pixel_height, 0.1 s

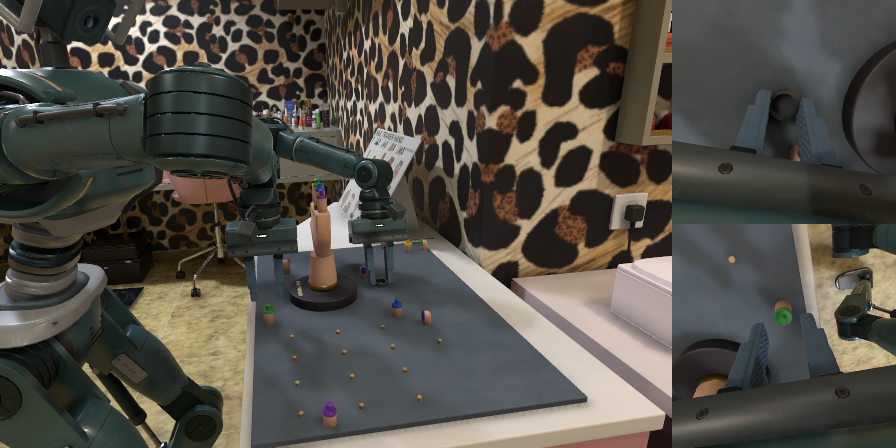R -127 318 679, 0 100 0, -99 0 -16, 30. L 79 361 821, 4 97 -25, -99 0 -17, 25. Base. Camera 386, -1 29 96, 100 3 0

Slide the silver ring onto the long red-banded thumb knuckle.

R265290068500500500500 L379266048500500500475
